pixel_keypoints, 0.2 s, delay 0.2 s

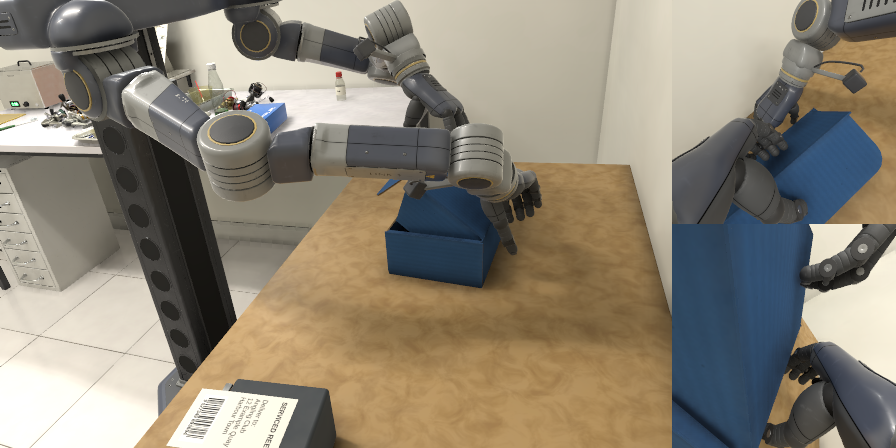R 282 9 833, 43 77 47, 28 -61 74, 65, tips 15 6 124, 21 87 126, 4 87 125, -12 87 122, -28 89 109. L 158 -111 873, -4 95 32, -76 -24 61, 65, tips 15 -6 124, 21 -86 125, 4 -86 125, -12 -87 121, -28 -89 109. Base. Camera 1246, -12 -88 -46

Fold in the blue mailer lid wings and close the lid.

R652416500673535498674483502t500500500i500500500m500500500r500500500l500500500 L599297505575402501617410502t500498500m500501500r500500500l500501500 B500500500
